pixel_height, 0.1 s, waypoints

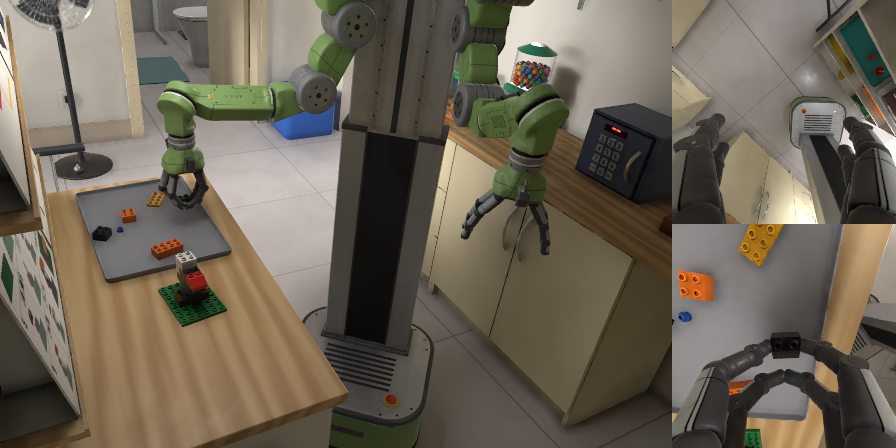R -311 714 1206, -1 100 1, 81 0 58, 25, tips 18 -18 146, 18 23 146, -18 5 141, -18 -5 141. L 369 576 924, 0 100 0, -97 0 25, 126, tips 18 74 147, 18 -74 147, -18 -74 147, -18 74 147. Base. Camera 781, 4 53 85, 100 -7 0

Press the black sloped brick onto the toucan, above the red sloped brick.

R180209127499500498486t500529485i500459478m500476485r500523485 L504235204500500500500 B500500501
